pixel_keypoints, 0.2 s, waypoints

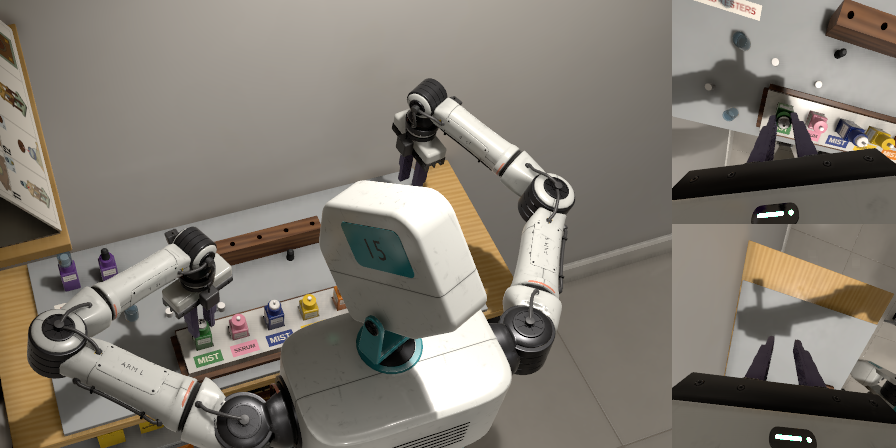R 158 -88 2036, -7 59 80, 49 72 -49, 36. L -263 197 1859, -6 60 80, 72 -53 45, 27. Base. Camera 1728, 7 -59 -80

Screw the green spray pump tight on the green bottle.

R580382500566424500579451500 L362600502375645498356653505 B500500500
